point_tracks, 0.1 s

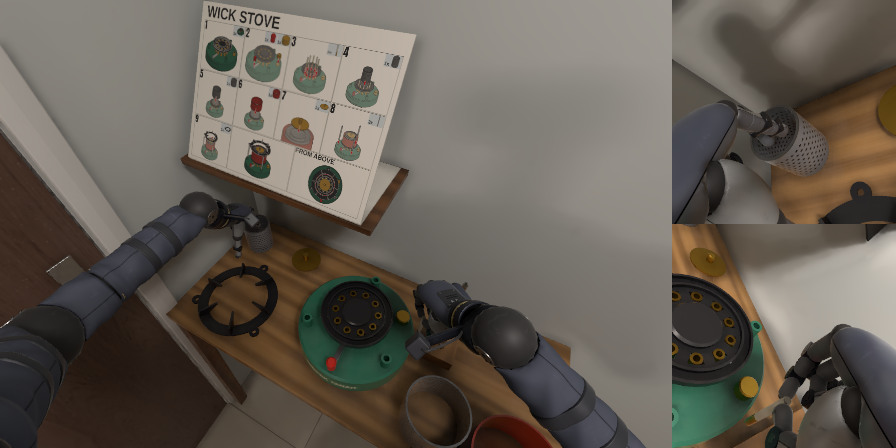R 166 183 613, -2 62 79, -22 -77 60, 0, tips 17 35 106, 19 54 108, 6 44 68, -10 41 61, -21 40 55. L -237 35 851, 0 69 72, -22 70 -68, 94, tips 15 8 124, 24 -102 126, 6 -102 126, -10 -40 66, -22 -39 60. Base. Camera 770, 0 -69 -72
0: (439.6, 290.1, 0.519)
1: (424.3, 323.7, 0.607)
2: (420.3, 313.8, 0.619)
3: (0.017, 0.035, 0.106)
4: (0.019, 0.054, 0.108)
5: (0.006, 0.044, 0.068)
6: (-0.010, 0.041, 0.061)
7: (-0.021, 0.040, 0.055)
10: (235.5, 202.9, 0.765)
11: (236.5, 252.8, 0.813)
12: (254.0, 221.2, 0.890)
13: (0.015, 0.008, 0.124)
14: (0.024, -0.102, 0.126)
15: (0.006, -0.102, 0.126)
16: (-0.010, -0.040, 0.066)
17: (-0.022, -0.039, 0.060)
base: (0.000, 0.000, 0.000)

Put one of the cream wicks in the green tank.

0: (404.8, 280.8, 0.530)
1: (394.7, 315.1, 0.618)
2: (391.1, 305.6, 0.630)
3: (0.018, 0.037, 0.105)
4: (0.019, 0.052, 0.107)
5: (0.006, 0.043, 0.069)
10: (235.4, 202.9, 0.765)
11: (236.5, 252.8, 0.813)
12: (254.0, 221.2, 0.890)
13: (0.015, 0.008, 0.125)
14: (0.024, -0.101, 0.126)
15: (0.006, -0.102, 0.125)
16: (-0.011, -0.040, 0.066)
17: (-0.021, -0.039, 0.060)
